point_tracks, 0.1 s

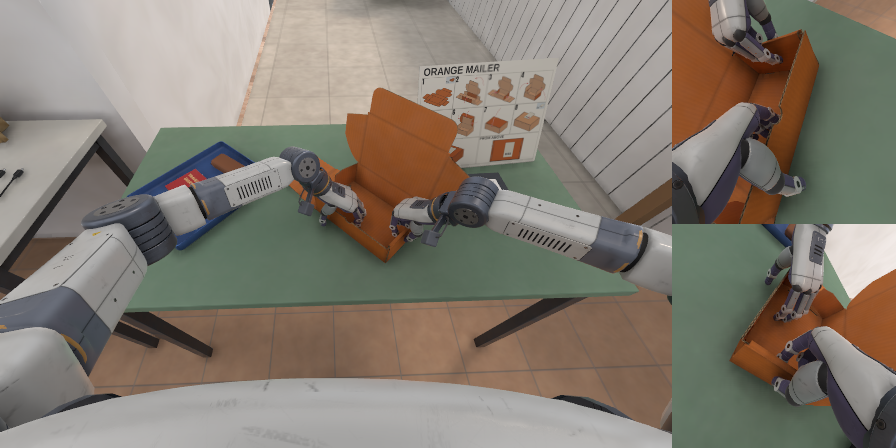R 171 29 688, 4 59 80, -72 -54 43, 0, tips 16 36 123, 25 54 124, 7 46 61, -10 43 56, -22 42 51. L 12 -3 746, -7 57 82, -100 -2 -6, 75, tips 15 -2 124, 21 -92 125, 4 -93 126, -12 -93 122, -27 -92 108. Base. Head 0 55. Camera 1405, 0 -58 -81
0: (411.2, 203.5, 0.592)
1: (405.6, 236.6, 0.684)
2: (399.0, 232.2, 0.692)
3: (0.016, 0.036, 0.123)
4: (0.025, 0.054, 0.124)
5: (0.007, 0.046, 0.061)
6: (-0.010, 0.043, 0.056)
7: (-0.022, 0.042, 0.051)
10: (343.1, 193.0, 0.647)
11: (321.9, 221.4, 0.743)
12: (356.4, 222.2, 0.749)
13: (0.015, -0.002, 0.124)
14: (0.021, -0.092, 0.125)
15: (0.004, -0.093, 0.126)
16: (-0.012, -0.093, 0.122)
17: (-0.027, -0.092, 0.108)
base: (0.000, 0.000, 0.000)
head: (0.003, 0.953)

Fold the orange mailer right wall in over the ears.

0: (410.3, 207.4, 0.604)
1: (405.2, 240.1, 0.694)
2: (398.7, 235.8, 0.703)
3: (0.017, 0.056, 0.116)
4: (0.019, 0.040, 0.118)
5: (0.006, 0.045, 0.063)
10: (343.2, 196.2, 0.660)
11: (320.5, 223.9, 0.752)
12: (354.6, 225.5, 0.761)
14: (0.022, -0.092, 0.126)
15: (0.004, -0.094, 0.127)
16: (-0.013, -0.093, 0.122)
